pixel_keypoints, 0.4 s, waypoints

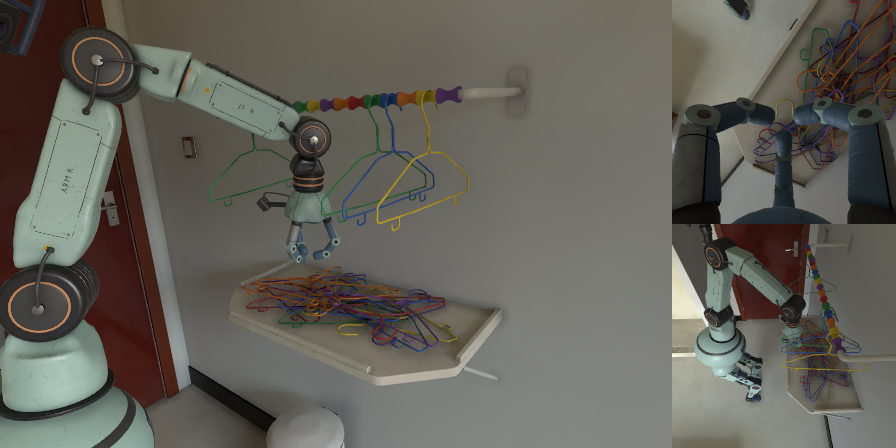R -60 72 858, -3 94 34, 54 -27 80, 22, tips 0 -19 133, 16 9 133, -16 9 133. Base. Camera 490, -7 -96 -27

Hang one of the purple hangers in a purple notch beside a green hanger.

R524503657517580617521575625t500500500i500501500m500500500 B500500500
